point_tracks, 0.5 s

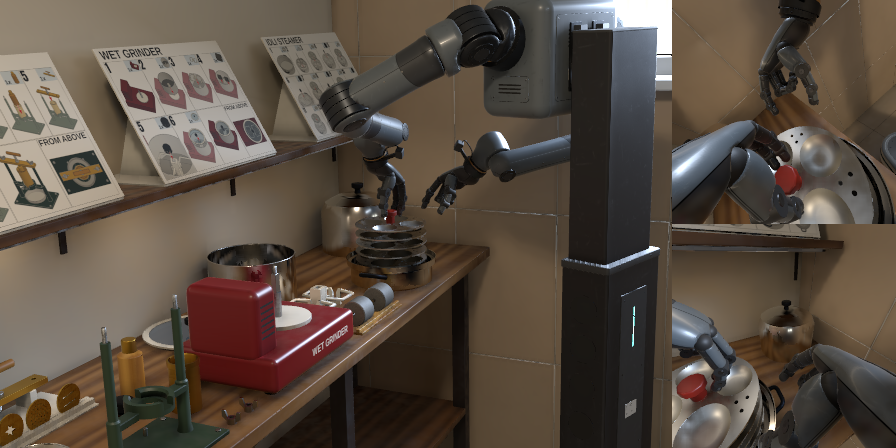R 261 -44 2371, -49 87 -4, -31 -13 94, 41, tips 18 3 123, 27 87 125, 6 35 76, -13 40 67. L 140 -34 2313, -5 99 10, -53 6 -84, 46, tips 17 -16 124, 26 -78 124, 6 -78 124, -13 -40 66. Base. Camera 1473, -4 -97 -22
0: (455.5, 166.7, 2.376)
1: (438.6, 207.5, 2.342)
2: (428.9, 204.9, 2.400)
3: (0.018, 0.003, 0.123)
4: (0.027, 0.087, 0.125)
5: (0.006, 0.035, 0.076)
6: (-0.013, 0.040, 0.067)
10: (392.1, 163.2, 2.301)
11: (383.2, 210.3, 2.285)
12: (395.5, 209.1, 2.341)
13: (0.017, -0.016, 0.124)
14: (0.026, -0.078, 0.124)
15: (0.006, -0.078, 0.124)
16: (-0.013, -0.040, 0.066)
base: (0.000, 0.000, 0.000)

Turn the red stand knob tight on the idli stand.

0: (455.6, 166.7, 2.376)
1: (438.6, 207.5, 2.343)
2: (429.0, 204.9, 2.400)
4: (0.026, 0.087, 0.125)
10: (386.4, 163.3, 2.303)
11: (394.6, 210.5, 2.283)
12: (384.4, 209.3, 2.345)
14: (0.027, -0.078, 0.125)
